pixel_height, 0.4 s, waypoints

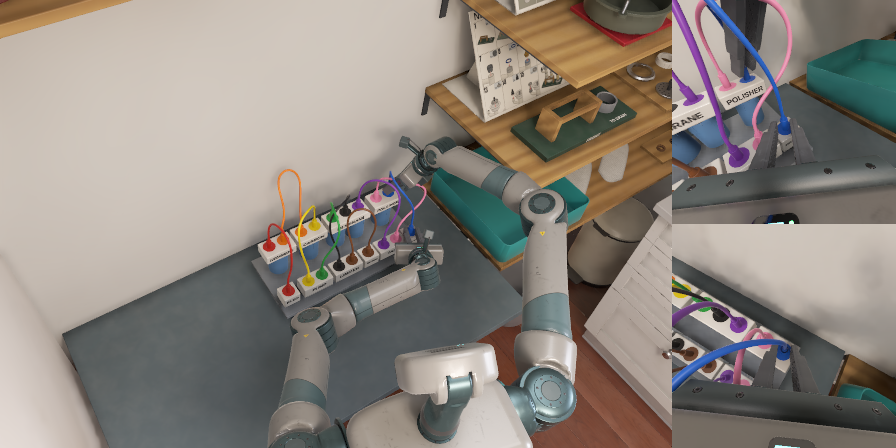R 210 1404 1263, -41 86 29, 58 0 81, 23. L 274 1483 1156, -1 46 89, 100 0 1, 23. Base. Camera 1559, 3 78 62, 100 -3 0

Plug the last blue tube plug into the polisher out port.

R400177221500500500517 L413238125495506500517 B500500500
